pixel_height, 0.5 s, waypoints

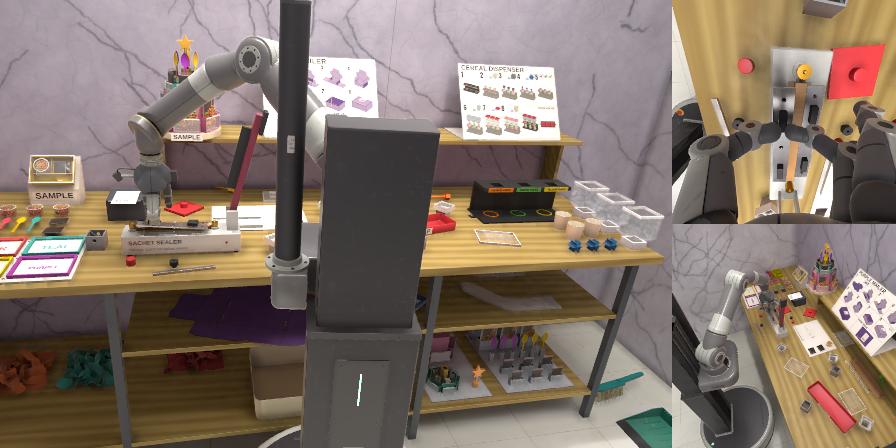R -480 629 1402, -2 100 7, -22 -7 97, 3, tips 0 -16 159, 30 99 175, 0 11 161, -30 105 172. Base. Camera 739, 3 40 92, 100 -7 0

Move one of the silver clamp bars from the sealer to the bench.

R155226087500501499497t500509494i500500500m500485492r500504497 B500500500
